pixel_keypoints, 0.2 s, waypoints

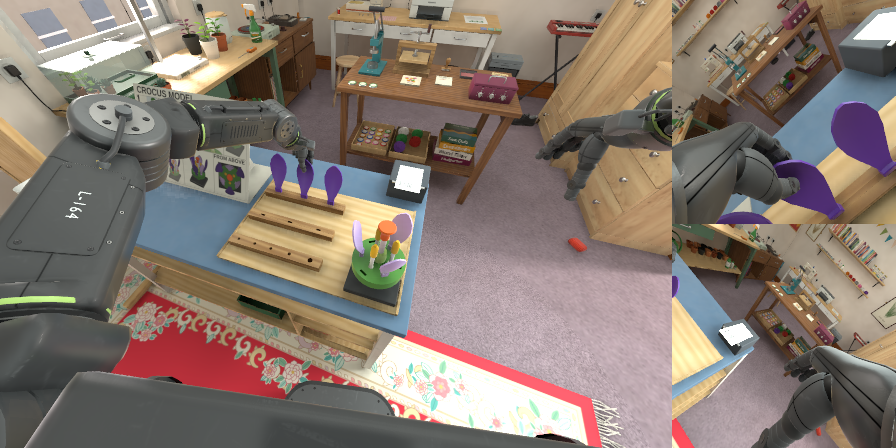R 357 -83 390, 0 62 79, 12 -78 61, 81, tips 13 -10 103, 18 89 104, 3 90 105, -11 90 102, -24 88 86. L -91 -171 722, -3 68 73, -34 68 -64, 6, tips 13 -29 105, 20 -48 106, 5 -47 105, -9 -34 56, -18 -33 50. Base. Head 7 52. Camera 588, 0 -62 -79

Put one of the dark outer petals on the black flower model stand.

R788308501 L466355500468416504470411496t500495500i500505500m500505500r500500500l500500500 B500500500
